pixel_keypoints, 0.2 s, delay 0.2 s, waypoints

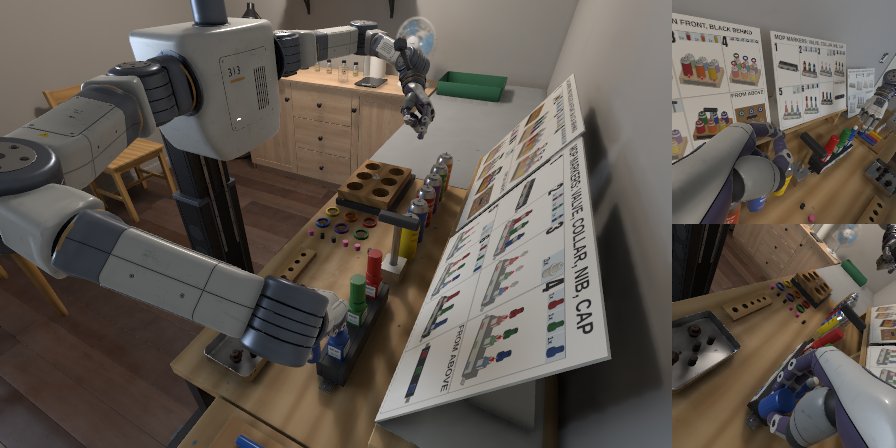R -39 187 533, 2 80 60, 21 -59 78, 20, tips 15 29 124, 24 64 125, 6 65 125, -9 40 60, -21 39 54. L 161 -228 834, -56 83 -3, -68 -43 59, 0, tips 33 -78 95, 28 -110 121, 5 -40 64, -9 -38 59, -22 -37 55. Base. Camera 601, -1 -80 -60

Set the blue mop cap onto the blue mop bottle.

R498517478502616493496599469t502515496i499492498m500493497r500500499l500501498 L590301500561359500567363500t500500500i500499499m500500500r500500499l500500500 B500501500
